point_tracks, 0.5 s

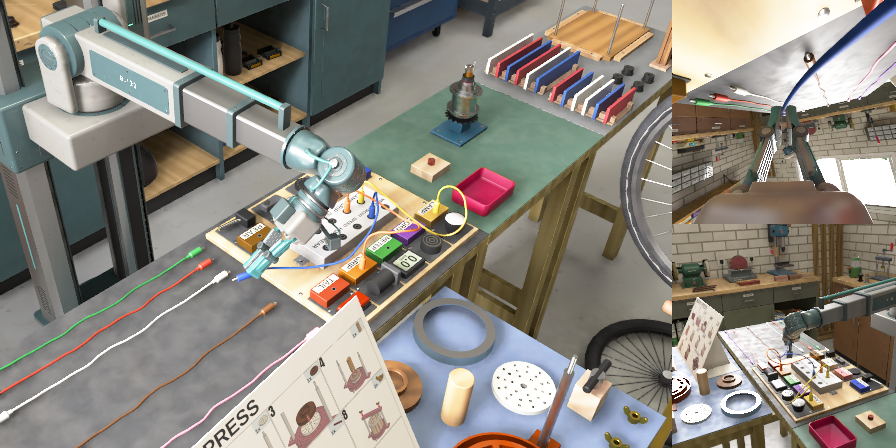R -142 75 1302, -67 74 8, 43 47 -77, 5. Camera 960, 5 -77 -63
0: (299.8, 215.2, 1.292)
1: (251.9, 261.8, 1.311)
2: (256.9, 269.2, 1.292)

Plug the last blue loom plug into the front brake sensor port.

0: (310.2, 119.5, 1.283)
1: (280.4, 181.6, 1.300)
2: (282.3, 182.9, 1.281)
